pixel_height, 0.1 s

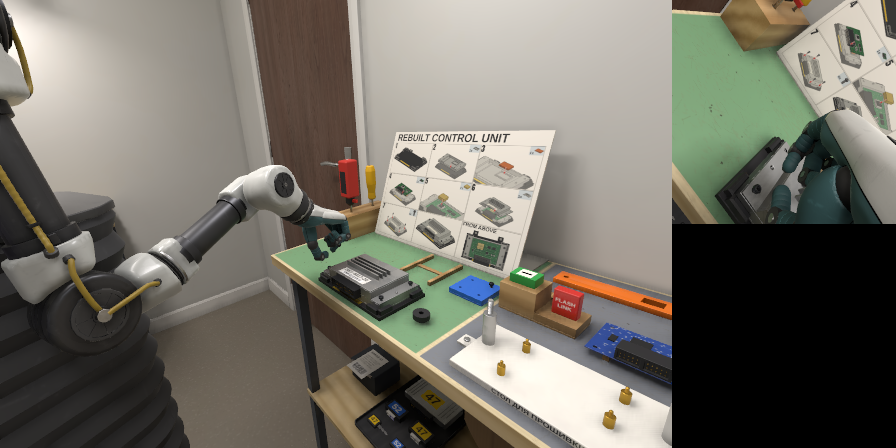R -37 296 657, 20 98 -1, 58 -11 81, 4, tips 17 33 106, 18 61 108, 6 43 74, -10 40 66, -21 39 60. Base. Camera 356, -3 32 95, 100 9 0

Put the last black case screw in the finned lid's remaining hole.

R348250072499499499499t500500500i500500500m500500500r500500500l500500500 B500500500
